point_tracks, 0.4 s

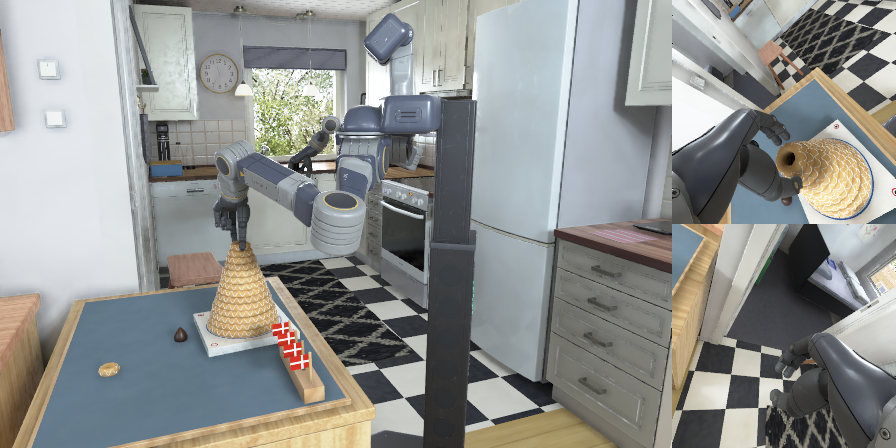R -131 -154 1816, 0 97 23, -100 -2 8, 23, tips 15 28 124, 24 66 125, 6 65 125, -10 40 66, -22 39 60. L -231 42 1189, 1 97 23, 33 21 -92, 53, tips 15 -13 125, 24 -80 126, 7 -81 125, -10 -40 66, -21 -40 59. Base. Camera 547, -1 -97 -22
0: (298.7, 148.3, 1.789)
1: (305.1, 181.3, 1.815)
2: (293.5, 181.2, 1.818)
3: (0.015, 0.028, 0.124)
4: (0.024, 0.066, 0.125)
5: (0.006, 0.065, 0.125)
6: (-0.010, 0.040, 0.066)
7: (-0.022, 0.039, 0.060)
10: (236.3, 191.0, 1.162)
11: (241.4, 244.0, 1.156)
12: (236.9, 236.7, 1.223)
13: (0.015, -0.013, 0.125)
14: (0.024, -0.080, 0.126)
15: (0.007, -0.081, 0.125)
16: (-0.010, -0.040, 0.066)
17: (-0.021, -0.040, 0.059)
base: (0.000, 0.000, 0.000)

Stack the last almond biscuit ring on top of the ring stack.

0: (298.8, 148.3, 1.789)
1: (305.1, 181.3, 1.815)
2: (293.6, 181.1, 1.818)
5: (0.006, 0.066, 0.125)
6: (-0.010, 0.040, 0.065)
7: (-0.021, 0.039, 0.060)
10: (222.0, 183.0, 1.135)
11: (227.6, 237.0, 1.130)
12: (222.1, 230.4, 1.193)
13: (0.015, -0.016, 0.125)
14: (0.024, -0.078, 0.126)
15: (0.007, -0.079, 0.125)
17: (-0.021, -0.039, 0.059)
